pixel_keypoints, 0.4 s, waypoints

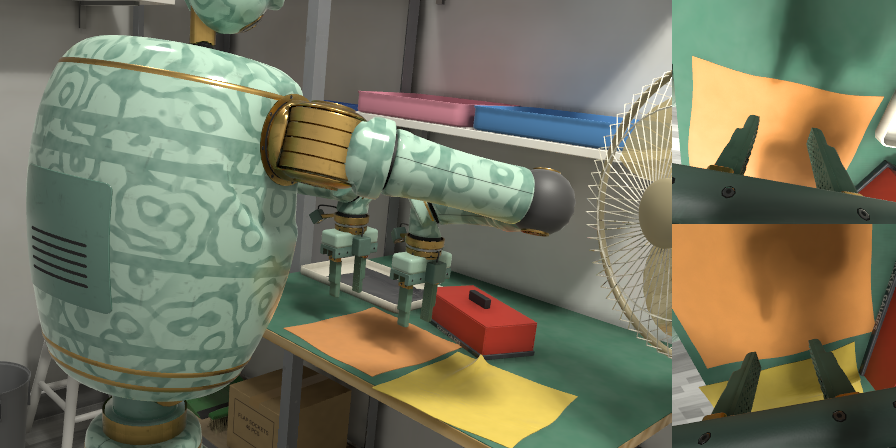R 144 169 1302, -10 97 23, 76 -8 65, 50. L 20 128 1430, -7 97 22, 76 -9 64, 50. Base. Camera 519, 8 -97 -22

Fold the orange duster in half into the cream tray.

R582592508561691508587680508 L509552514518633514492642514 B500500500
